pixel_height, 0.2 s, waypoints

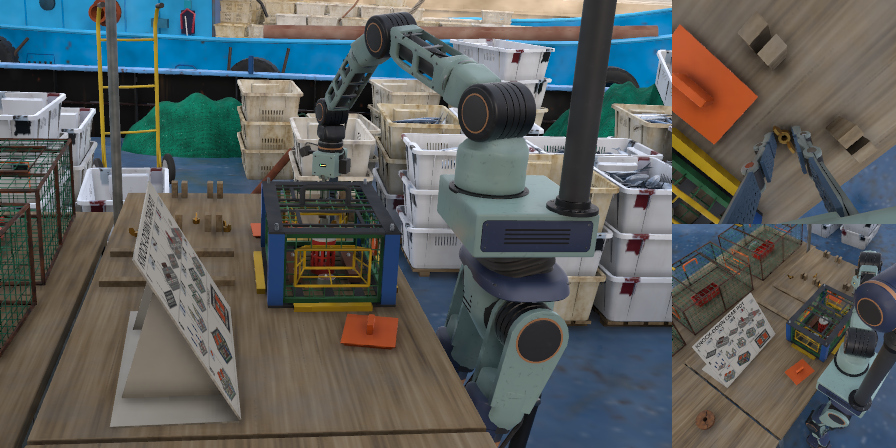R 7 654 2082, 0 100 0, 37 0 93, 27. Base. Camera 681, 1 31 95, 100 -4 0

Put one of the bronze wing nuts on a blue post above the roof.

R327218025500500500473 B500500500
